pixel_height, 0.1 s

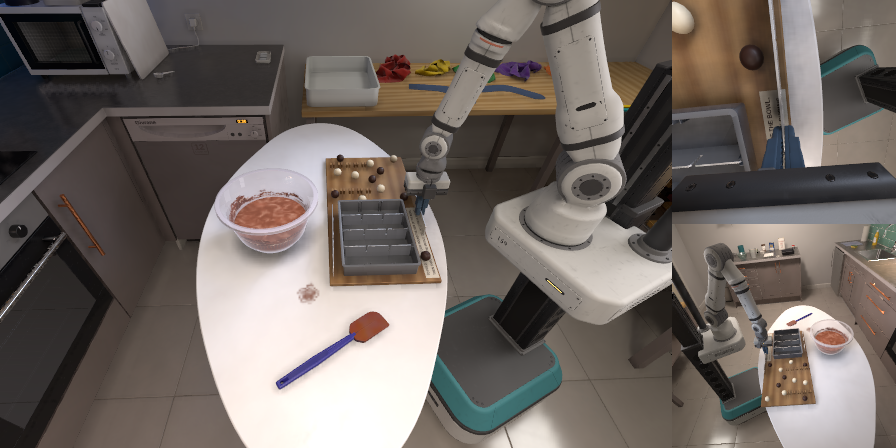R 249 642 739, 0 100 0, 100 0 3, 2. Base. Camera 688, 0 69 73, 100 -1 0

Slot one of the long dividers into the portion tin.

R419208051500500500499 B500500500
